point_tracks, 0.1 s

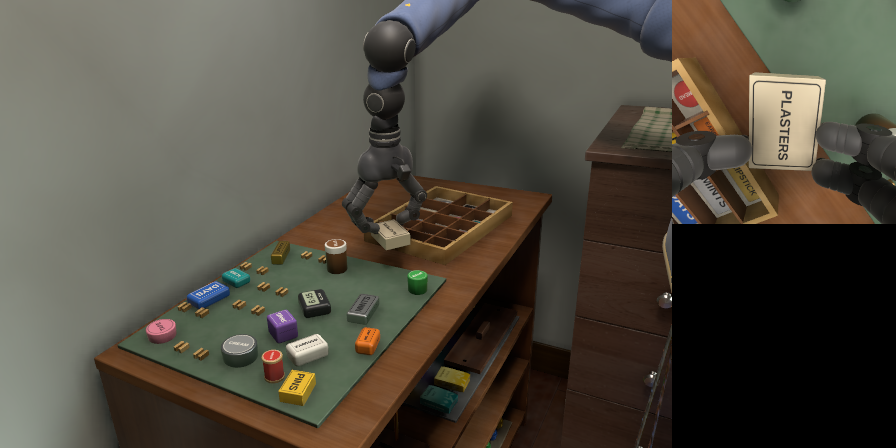R 103 4 1233, 5 90 43, -94 20 -29, 45, tips 0 -35 159, 15 32 160, -15 32 160. Camera 597, -7 -91 -40
0: (384.4, 169.8, 1.181)
1: (399.8, 221.8, 1.243)
2: (370.8, 228.0, 1.224)
3: (0.000, -0.035, 0.159)
4: (0.015, 0.032, 0.160)
5: (-0.015, 0.032, 0.160)

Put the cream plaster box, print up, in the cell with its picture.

0: (397.6, 158.2, 1.242)
1: (406.4, 207.6, 1.308)
2: (387.0, 213.2, 1.287)
3: (0.000, -0.031, 0.158)
4: (0.015, 0.029, 0.159)
5: (-0.015, 0.029, 0.159)
